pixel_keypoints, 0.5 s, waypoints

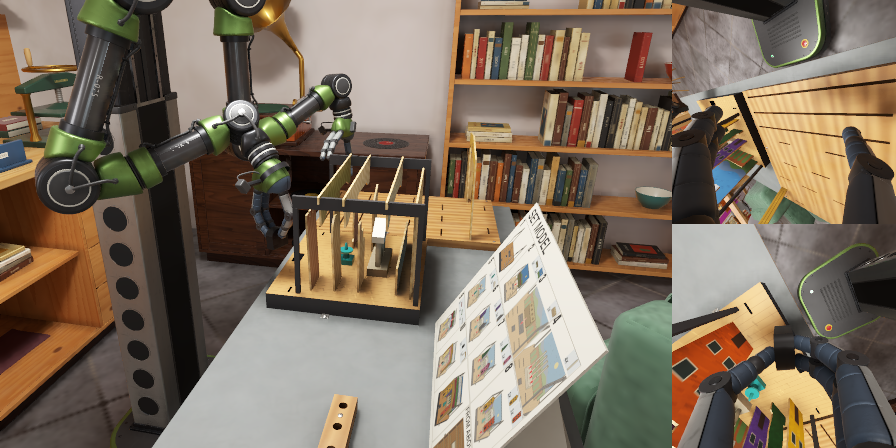R -127 13 1069, 6 94 33, -79 -15 59, 15, tips 0 -16 144, 12 17 146, -12 16 146. L 9 -185 1535, -12 97 -20, 50 23 83, 126, tips 0 75 146, 12 -74 147, -12 -74 147. Base. Camera 529, 0 -93 -38

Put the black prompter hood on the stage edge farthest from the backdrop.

R456424566463500576455499561t500513495i500490496m500488495 L506354500t500499499i500499499m500500501 B500500500
